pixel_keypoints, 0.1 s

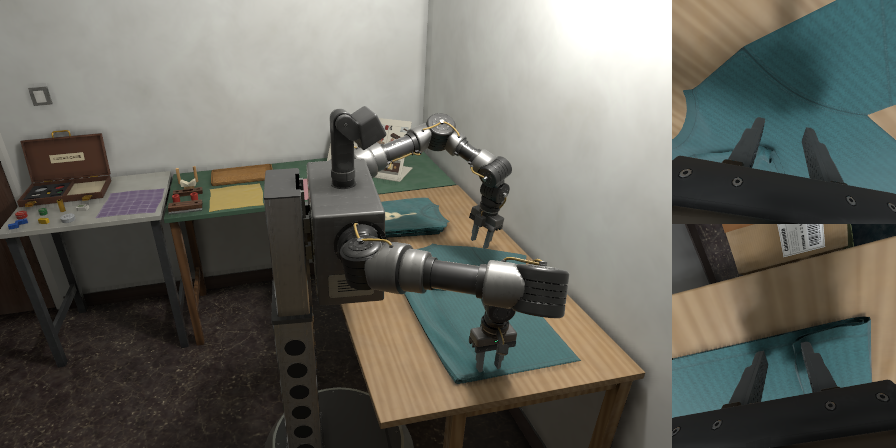R 415 382 1371, 3 88 48, -98 12 -15, 42. L 517 61 1811, -9 85 52, 57 47 -68, 47. Base. Camera 1044, -4 -88 -48

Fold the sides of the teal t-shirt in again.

R661652499666700499645706499 L654483498655531502640518501 B500500500
